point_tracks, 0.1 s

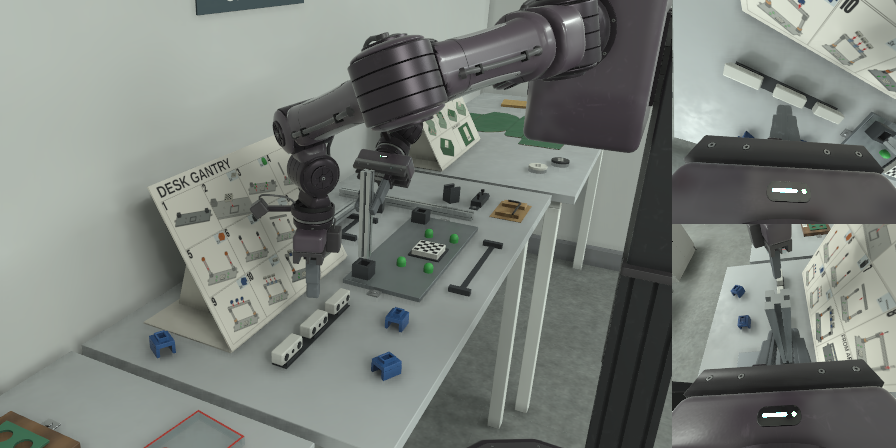R 60 -35 1272, -38 81 -44, -89 -19 42, 19. L -38 110 1097, -1 92 39, 13 -39 91, 0. Base. Camera 1399, 2 -92 -39
0: (387.3, 158.0, 1.325)
1: (375.1, 207.1, 1.264)
2: (356.7, 203.4, 1.280)
10: (312.1, 222.4, 1.050)
11: (313.1, 285.5, 1.106)
12: (311.2, 291.2, 1.088)
base: (0.000, 0.000, 0.000)

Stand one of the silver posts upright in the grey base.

0: (387.1, 162.2, 1.330)
1: (370.5, 210.3, 1.271)
2: (360.9, 208.3, 1.280)
10: (312.3, 222.3, 1.050)
11: (313.2, 285.4, 1.106)
12: (311.3, 291.1, 1.088)
